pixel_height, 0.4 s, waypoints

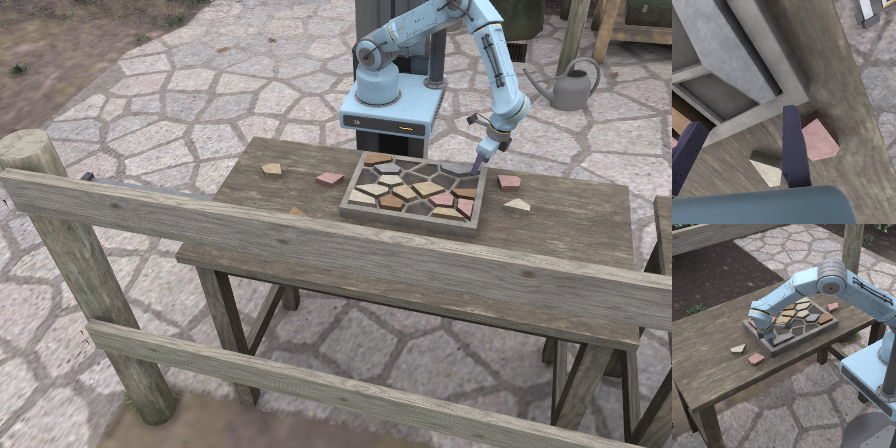R 378 1102 1404, -24 97 2, 58 12 81, 72. Base. Camera 1184, -4 69 72, 100 6 0

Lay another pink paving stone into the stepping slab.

R512165067487575482500 B500500500
